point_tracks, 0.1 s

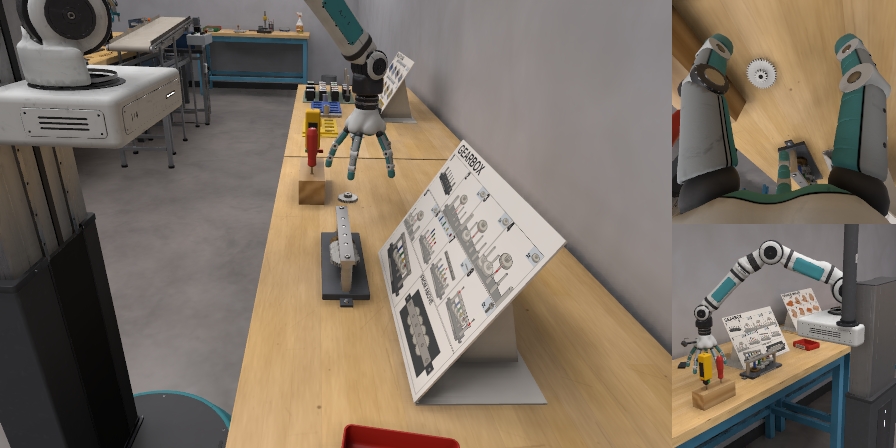R 71 -157 1215, -4 90 44, 24 44 -87, 158, tips 0 -90 147, 86 -28 147, 53 73 147, -53 73 147, -86 -28 147. Base. Camera 1372, 3 -89 -44
0: (364.7, 118.1, 1.162)
1: (352.4, 153.2, 1.292)
2: (372.4, 175.1, 1.138)
3: (0.000, -0.090, 0.147)
4: (0.086, -0.028, 0.147)
5: (0.053, 0.073, 0.147)
6: (-0.053, 0.073, 0.147)
7: (-0.086, -0.028, 0.147)
base: (0.000, 0.000, 0.000)

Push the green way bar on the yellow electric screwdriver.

0: (371.4, 115.1, 1.208)
1: (363.2, 149.1, 1.341)
2: (374.4, 170.0, 1.183)
4: (0.085, -0.028, 0.147)
7: (-0.085, -0.028, 0.147)
